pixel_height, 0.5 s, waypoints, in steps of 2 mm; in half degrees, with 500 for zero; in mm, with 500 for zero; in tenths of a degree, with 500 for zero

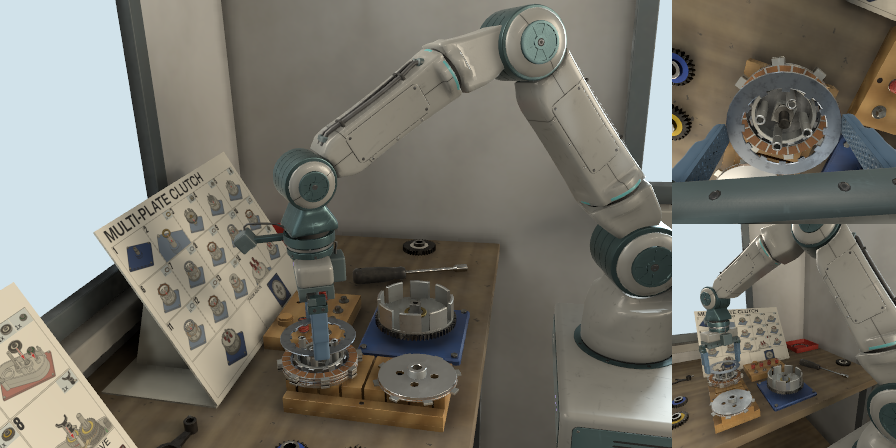R -54 478 848, 1 100 1, -13 0 99, 107. Base. Camera 1402, -2 35 94, 100 6 0

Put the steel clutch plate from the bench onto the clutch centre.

R316334458500500500495 B500500500
